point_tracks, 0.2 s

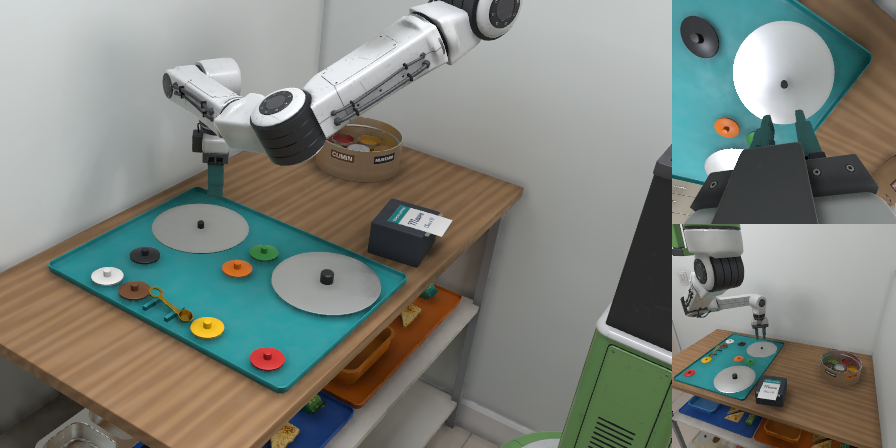R -239 -76 1646, -9 86 51, -7 -51 86, 32. Base. Camera 893, 10 -86 -50
0: (216.0, 129.6, 1.585)
1: (214.1, 191.1, 1.623)
2: (215.4, 178.6, 1.668)
base: (0.000, 0.000, 0.000)

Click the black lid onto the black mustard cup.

0: (192.1, 137.9, 1.550)
1: (190.5, 200.5, 1.588)
2: (192.5, 187.5, 1.632)
